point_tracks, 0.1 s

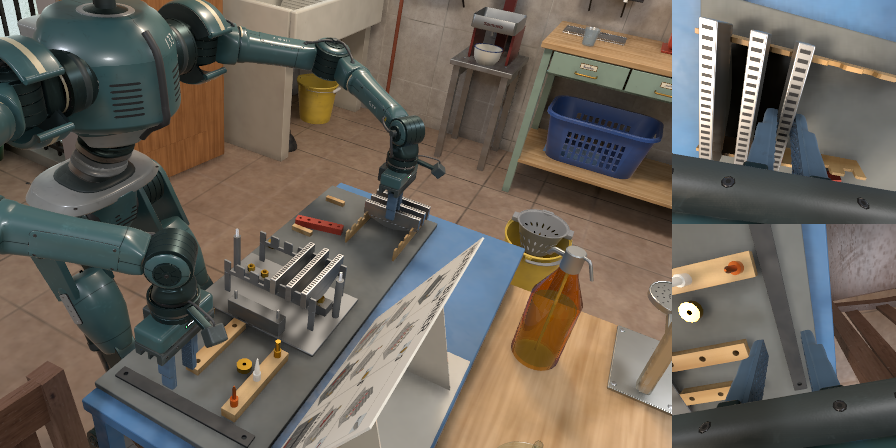R -231 216 833, -10 83 55, -45 46 -77, 34. L 133 -28 1327, -10 83 56, -48 45 -75, 15. Base. Camera 759, 10 -83 -56
0: (173.9, 308.7, 0.767)
1: (190.3, 357.3, 0.854)
2: (166.2, 381.1, 0.813)
10: (399.7, 166.3, 1.260)
11: (388.5, 214.5, 1.314)
12: (394.4, 208.1, 1.340)
base: (0.000, 0.000, 0.000)

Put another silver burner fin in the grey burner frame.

0: (173.7, 308.7, 0.767)
1: (190.1, 357.3, 0.854)
2: (166.0, 381.1, 0.813)
10: (399.7, 166.2, 1.260)
11: (389.8, 213.0, 1.319)
12: (393.2, 209.3, 1.335)
